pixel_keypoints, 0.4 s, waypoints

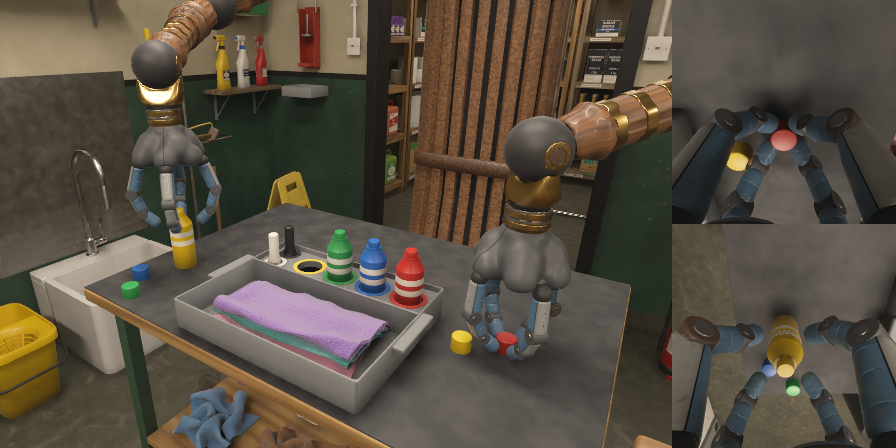R -310 -15 905, 1 93 37, 19 36 -91, 68, tips 0 -44 179, 44 0 179, 0 44 179, -44 0 179. L 252 169 678, 0 93 37, 98 -7 17, 24, tips 0 21 179, 22 0 179, 0 -22 179, -22 0 179. Base. Camera 428, 0 -93 -37

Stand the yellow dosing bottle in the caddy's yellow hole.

R336414509346489511341515506t500500500i500500500m500500500r500500500 L682561500678668498660671501t501492497i488500494m499511495r509499496 B500500500
